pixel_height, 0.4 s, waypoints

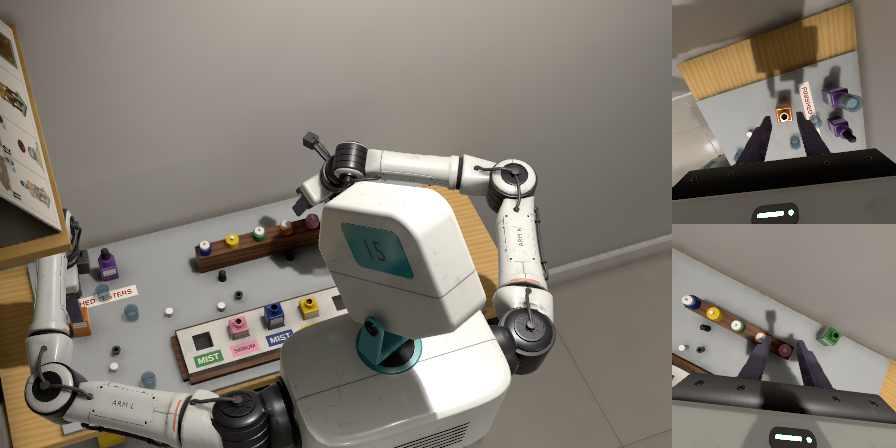R 48 1591 1236, -27 91 31, 77 1 64, 47. L -403 1616 981, 0 100 0, -21 0 98, 47. Base. Camera 1728, 5 80 60, 100 -7 0

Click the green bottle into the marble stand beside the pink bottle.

R333173123500554500500 L075304111 B500500500
